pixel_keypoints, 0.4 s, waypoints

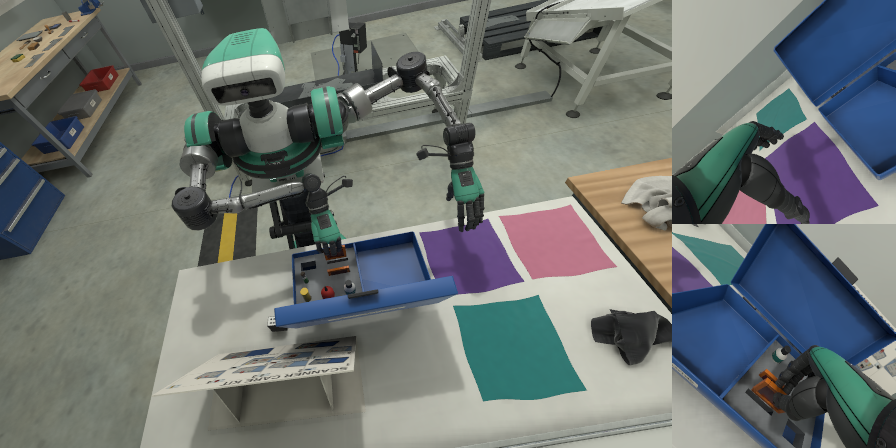R -1 73 964, 13 62 77, 28 73 -63, 4, tips 15 36 124, 21 55 126, 4 54 125, -13 51 122, -28 51 109. L 351 -34 899, 15 61 78, -12 -77 63, 96, tips 15 12 123, 21 -106 124, 4 -106 125, -13 -107 122, -28 -104 102. Base. Camera 1781, -14 -61 -78

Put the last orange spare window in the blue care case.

R493502512499534508500540514t499510497i499493498m500499499r500498499l500500500 L625437500 B500500500
